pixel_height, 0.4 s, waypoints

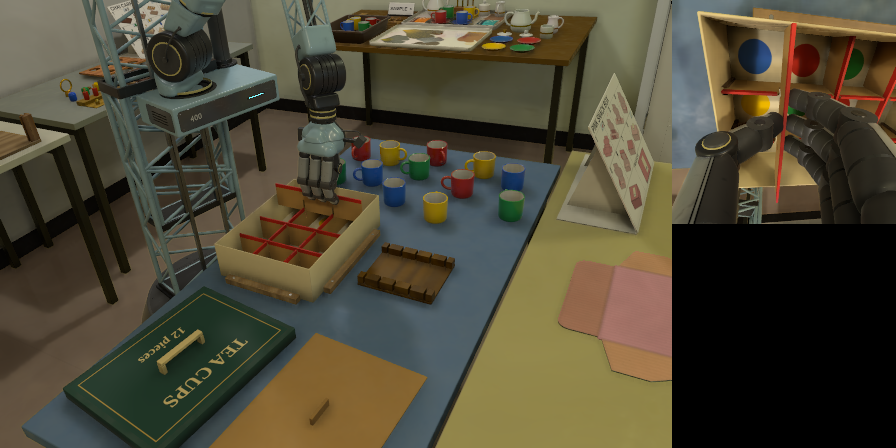R -77 649 1201, -6 99 -9, -45 -10 -89, 0, tips 0 -11 175, 30 10 178, 0 10 177, -30 8 178. Base. Camera 767, -4 52 85, 100 8 0

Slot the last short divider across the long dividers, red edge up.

R325203086501500502501t500515493i500492497m500493498r500489495 B500500500
